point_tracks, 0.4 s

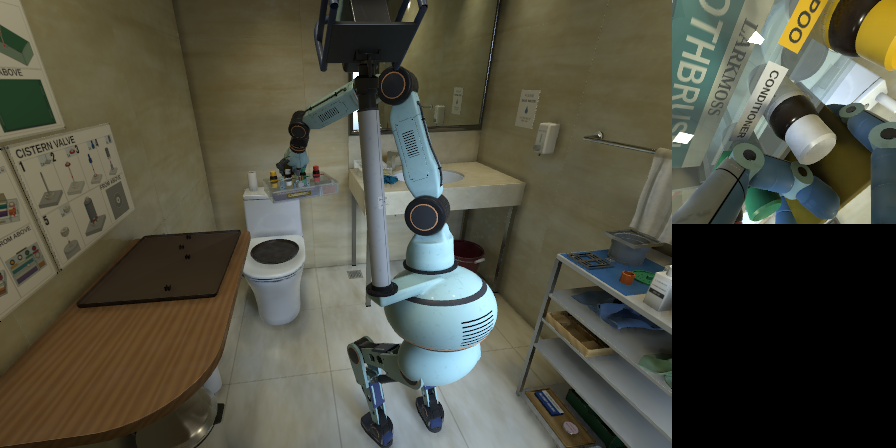R -168 -190 1284, -19 58 79, -34 -80 50, 56, tips 0 28 97, 33 23 148, -33 23 148. Base. Camera 516, -2 -91 -41
0: (296.0, 153.3, 1.189)
1: (295.9, 182.8, 1.265)
2: (290.8, 169.1, 1.303)
3: (0.000, 0.028, 0.097)
4: (0.033, 0.023, 0.148)
5: (-0.033, 0.023, 0.148)
base: (0.000, 0.000, 0.000)

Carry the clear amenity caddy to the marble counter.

0: (295.6, 152.8, 1.188)
1: (295.4, 181.0, 1.267)
2: (291.2, 170.2, 1.298)
3: (0.000, 0.031, 0.101)
4: (0.016, 0.013, 0.144)
5: (-0.017, 0.012, 0.144)
base: (-0.037, -0.040, -0.262)
